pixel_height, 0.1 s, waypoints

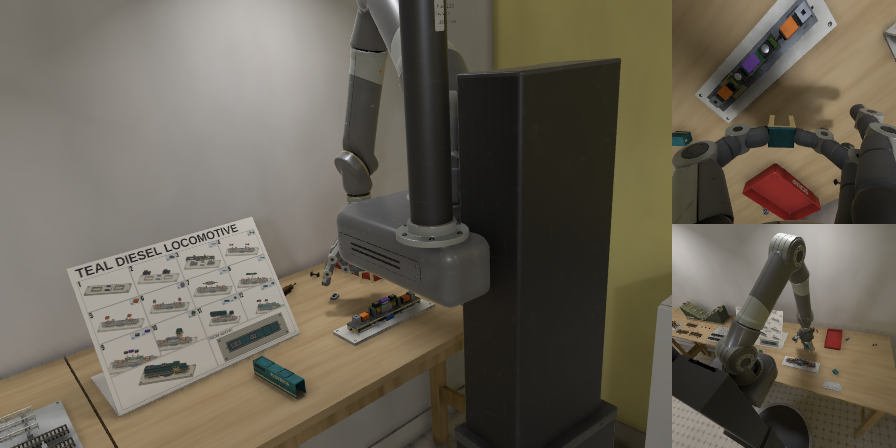R 26 503 1232, -1 100 1, -100 -1 10, 27, tips 0 -29 158, 30 95 176, 0 21 160, -30 95 176. Base. Camera 596, -3 29 96, 100 9 0

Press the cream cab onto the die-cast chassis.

R372272094499520499486t500510496i500500500m500483492r500502500 B500500500
